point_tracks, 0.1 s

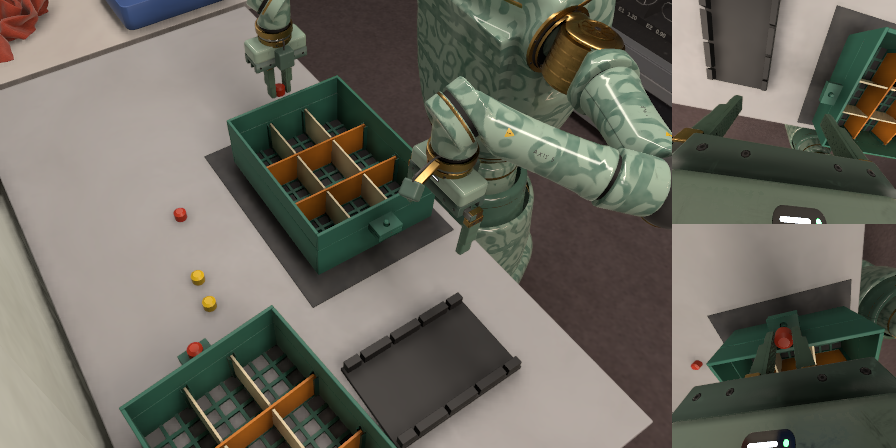R -116 -276 1249, -1 62 78, 84 -42 34, 23. L 155 -8 933, 0 62 78, -54 -66 52, 110. Base. Camera 935, 0 -62 -79
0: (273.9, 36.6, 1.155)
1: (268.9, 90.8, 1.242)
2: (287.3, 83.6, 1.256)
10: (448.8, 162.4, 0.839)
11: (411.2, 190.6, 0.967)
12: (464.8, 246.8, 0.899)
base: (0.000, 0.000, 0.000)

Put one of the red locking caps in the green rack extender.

0: (273.7, 37.7, 1.158)
1: (273.5, 89.9, 1.248)
2: (282.1, 86.5, 1.255)
10: (448.7, 162.2, 0.839)
11: (411.1, 190.4, 0.967)
12: (464.7, 246.6, 0.899)
